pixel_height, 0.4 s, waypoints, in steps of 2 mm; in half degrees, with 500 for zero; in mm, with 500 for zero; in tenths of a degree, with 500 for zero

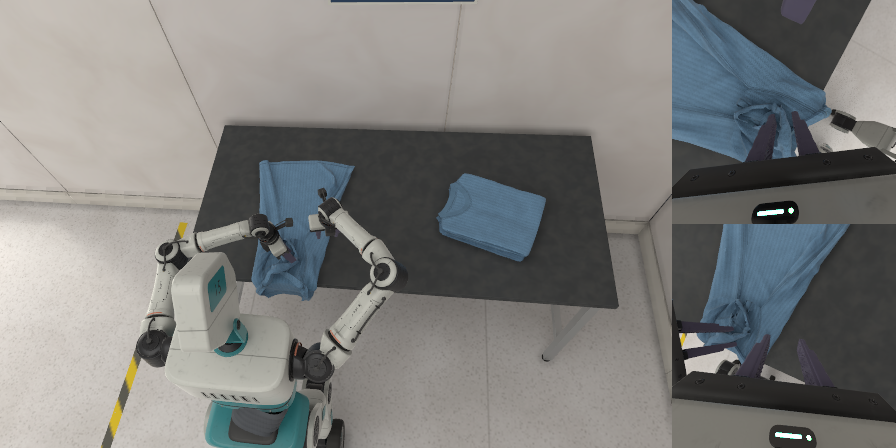R -179 1572 896, -14 96 22, 98 11 15, 51. L -325 1656 860, 22 97 6, 47 -5 -88, 30. Base. Camera 2553, -8 86 51, 100 9 0

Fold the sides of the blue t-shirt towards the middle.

R326233490 L269242470501471499507 B500500500
